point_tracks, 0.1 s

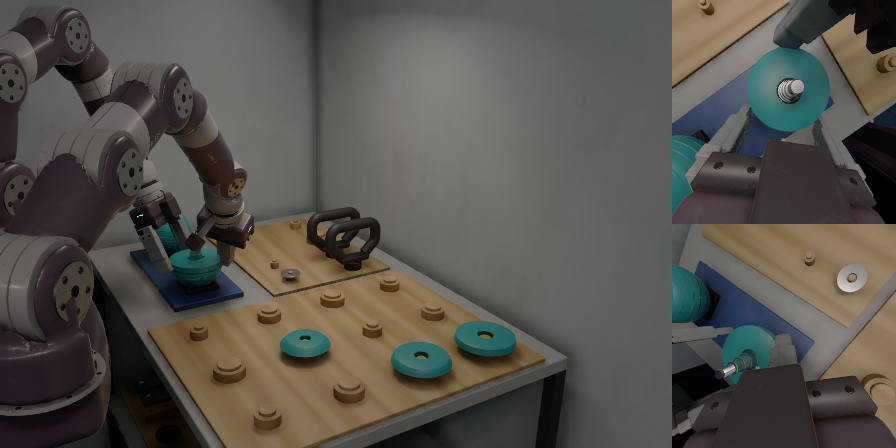R -212 65 1307, -9 66 75, 94 31 -16, 0. L -315 66 1322, 37 90 21, -25 32 -92, 89. Base. Camera 579, 1 -94 -33
0: (224.2, 215.2, 1.217)
1: (221.5, 254.4, 1.309)
2: (230.9, 257.7, 1.305)
10: (149.4, 201.2, 1.297)
11: (162.1, 267.0, 1.272)
12: (187.8, 247.0, 1.372)
base: (0.000, 0.000, 0.000)

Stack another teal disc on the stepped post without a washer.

0: (223.5, 215.3, 1.217)
1: (219.8, 254.6, 1.308)
2: (229.1, 258.0, 1.305)
10: (149.5, 200.8, 1.298)
11: (163.8, 265.6, 1.275)
12: (187.9, 246.7, 1.371)
